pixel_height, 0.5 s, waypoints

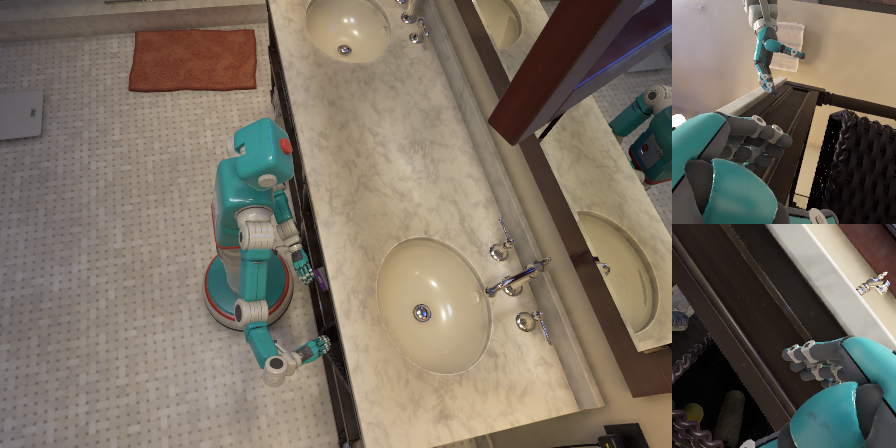R 65 1346 265, 35 89 30, 77 -45 45, 63, tips 10 -8 81, 14 69 82, 3 70 83, -8 70 80, -19 69 68. L 37 1410 489, 52 67 -54, 0 63 78, 46, tips 10 -3 83, 14 -59 83, 3 -58 83, -8 -59 80, -18 -60 72. Camera 1679, 8 90 43, 100 -9 0

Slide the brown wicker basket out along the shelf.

R313347298 L305280235500500500501t500500500i500500500r500500500l501500500
